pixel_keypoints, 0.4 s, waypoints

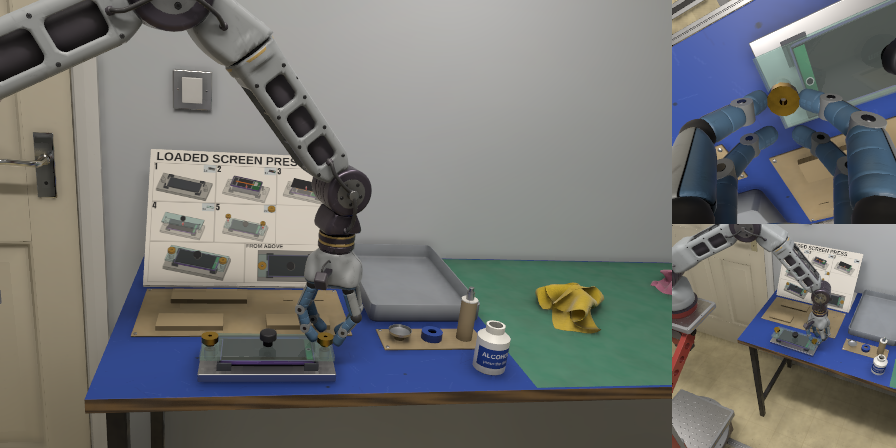R -13 181 1007, -8 95 30, -97 -15 19, 24, tips 18 -20 147, 18 20 147, -18 15 146, -18 -14 146. Base. Camera 540, 8 -95 -31

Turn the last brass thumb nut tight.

R504564490502668484496658497t500530486i500460477m500465479r500534479 B500500500
